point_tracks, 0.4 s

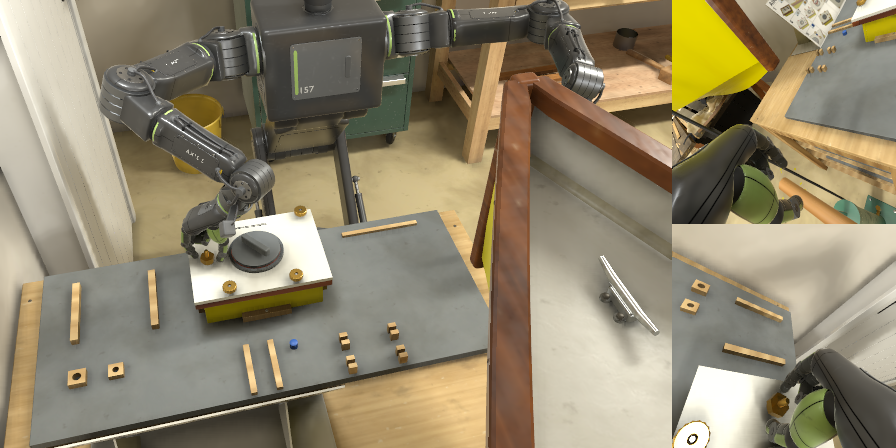R -257 62 1307, -1 72 69, -99 -13 12, 21, tips 15 22 124, 15 72 126, 6 43 72, -10 41 61, -21 39 58. L 435 -81 1377, -1 72 70, 38 -64 67, 22, tips 15 -21 124, 15 -73 125, 7 -43 74, -10 -40 66, -21 -39 60. Base. Camera 1095, 1 -71 -70
0: (197.9, 209.6, 1.224)
1: (216.0, 255.3, 1.305)
2: (196.1, 252.5, 1.309)
3: (0.015, 0.022, 0.124)
4: (0.015, 0.072, 0.126)
5: (0.006, 0.043, 0.072)
6: (-0.010, 0.041, 0.061)
7: (-0.021, 0.039, 0.058)
10: (556.4, 138.1, 1.294)
11: (543.9, 178.4, 1.391)
12: (540.6, 190.5, 1.363)
13: (0.015, -0.021, 0.124)
14: (0.015, -0.073, 0.125)
15: (0.007, -0.043, 0.074)
16: (-0.010, -0.040, 0.066)
17: (-0.021, -0.039, 0.060)
base: (0.000, 0.000, 0.000)

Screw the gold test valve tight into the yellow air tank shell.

0: (197.0, 209.8, 1.223)
1: (215.6, 251.8, 1.311)
2: (195.0, 256.3, 1.302)
5: (0.006, 0.043, 0.074)
6: (-0.010, 0.041, 0.065)
7: (-0.021, 0.039, 0.060)
10: (556.5, 138.2, 1.294)
11: (544.0, 178.5, 1.391)
12: (540.6, 190.5, 1.363)
13: (0.015, -0.020, 0.124)
16: (-0.010, -0.041, 0.065)
